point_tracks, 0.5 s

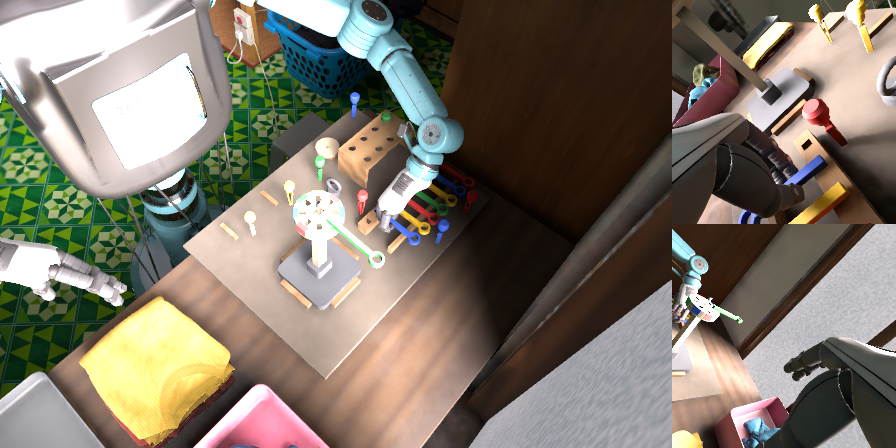R -338 90 688, 32 53 78, 94 -8 -33, 96, tips 15 -12 123, 21 106 124, 4 106 125. L 117 -11 1120, 0 51 86, 67 -63 38, 6, tips 15 -36 124, 21 -56 126, 4 -57 125. Base. Camera 991, 2 -53 -85
0: (5.4, 245.9, 0.594)
1: (46.5, 292.5, 0.707)
2: (114.6, 289.8, 0.668)
3: (0.015, -0.012, 0.123)
4: (0.021, 0.106, 0.124)
5: (0.004, 0.106, 0.125)
10: (394.9, 185.9, 1.017)
11: (393.0, 214.2, 1.125)
12: (385.4, 221.7, 1.115)
13: (0.015, -0.036, 0.124)
14: (0.021, -0.056, 0.126)
15: (0.004, -0.057, 0.125)
base: (0.000, 0.000, 0.000)

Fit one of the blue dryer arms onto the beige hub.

0: (5.2, 245.8, 0.594)
1: (46.3, 292.5, 0.707)
2: (114.4, 289.7, 0.668)
10: (395.4, 182.9, 1.009)
11: (392.6, 212.6, 1.116)
12: (386.6, 218.4, 1.108)
13: (0.016, -0.051, 0.119)
14: (0.020, -0.045, 0.122)
15: (0.004, -0.053, 0.124)
